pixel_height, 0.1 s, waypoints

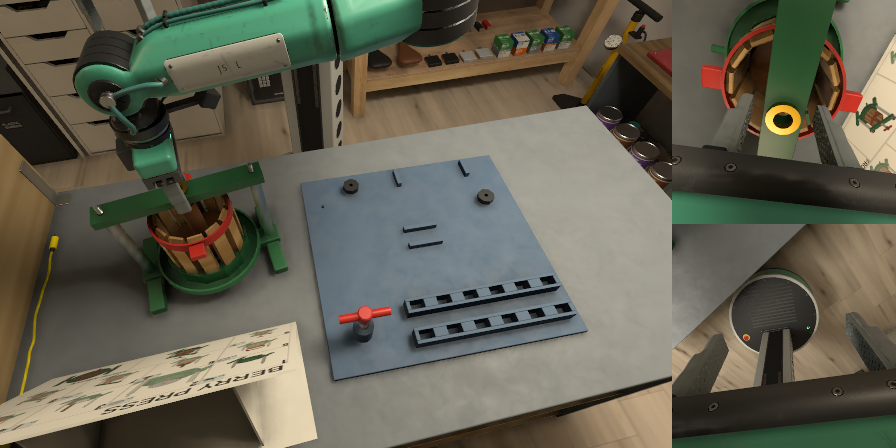R -378 354 667, 0 100 0, -95 0 30, 110. L -255 466 386, 0 100 1, 35 1 -94, 56. Base. Camera 684, -1 83 56, 100 2 0

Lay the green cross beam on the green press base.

R123026330500500500500 L179189218501500499500 B500500500
